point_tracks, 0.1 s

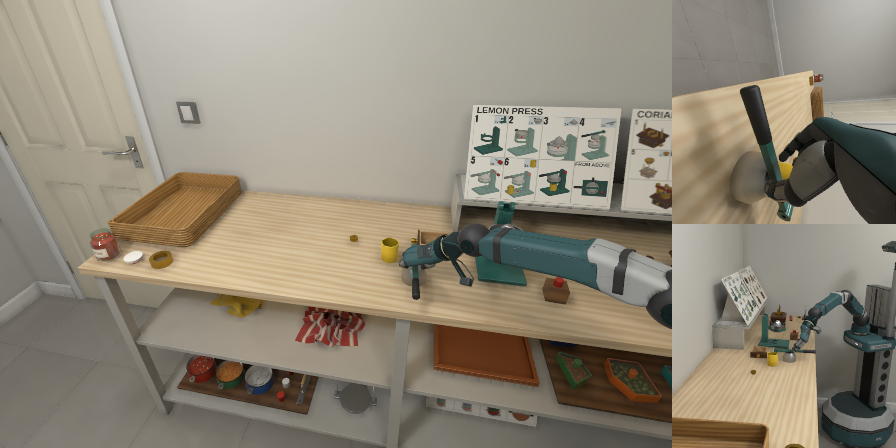R 222 118 1045, 10 35 93, -99 -4 12, 18, tips 15 23 124, 16 70 125, 6 43 74. Base. Camera 725, -3 -85 -53
0: (418.8, 253.4, 0.933)
1: (421.0, 265.4, 1.043)
2: (407.1, 264.7, 1.047)
3: (0.015, 0.023, 0.124)
4: (0.016, 0.070, 0.125)
5: (0.006, 0.043, 0.074)
base: (0.000, 0.000, 0.000)

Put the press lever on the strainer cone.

0: (418.8, 255.3, 0.938)
1: (421.1, 267.4, 1.047)
2: (407.2, 266.7, 1.051)
4: (0.015, 0.071, 0.125)
5: (0.006, 0.044, 0.075)
